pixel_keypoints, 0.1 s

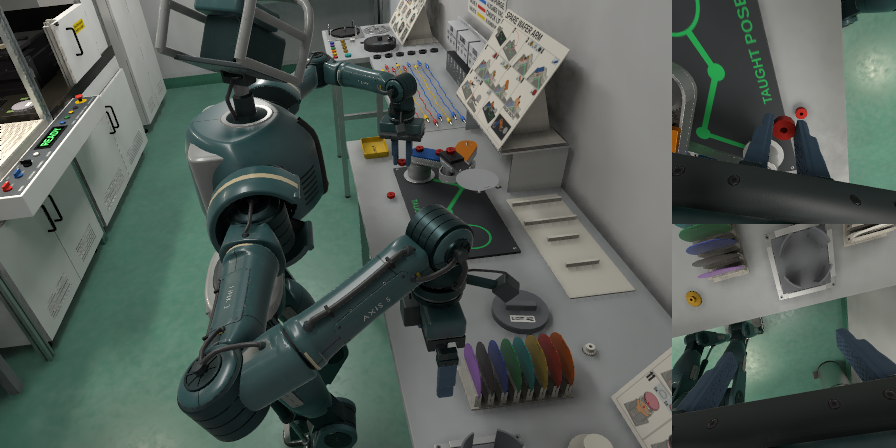R 138 181 699, 9 80 60, 8 59 -80, 110. L 182 -174 1359, 9 80 59, -93 -14 33, 23. Base. Camera 837, -9 -80 -60

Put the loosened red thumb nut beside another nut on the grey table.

R599599500 L555372524552427523560431521 B500500500
